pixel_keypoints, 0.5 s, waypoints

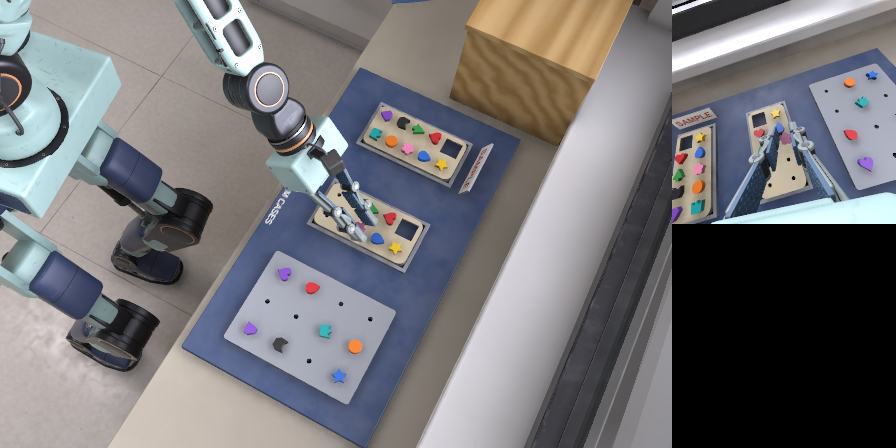R 36 -2 1124, 50 63 60, -52 77 -37, 19. Camera 1098, 2 -41 -91

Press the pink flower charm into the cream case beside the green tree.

R483419510527486508521501514
